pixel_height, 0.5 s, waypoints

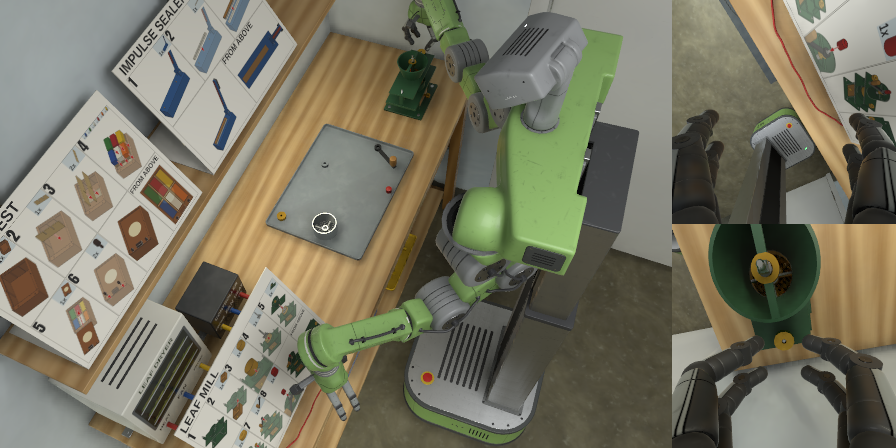R 160 1406 1503, 0 100 1, -84 -1 55, 37, tips 19 -27 146, 18 26 147, -18 26 146, -18 -26 146. L -123 1431 431, 0 100 0, -55 0 83, 126, tips 18 74 147, 18 -74 147, -18 -74 147, -18 74 147. Base. Camera 1580, -7 85 52, 100 8 0

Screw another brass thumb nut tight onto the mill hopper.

R402047221500409500499t500500500i500500500m500500500r500500500 L330384148 B500500500
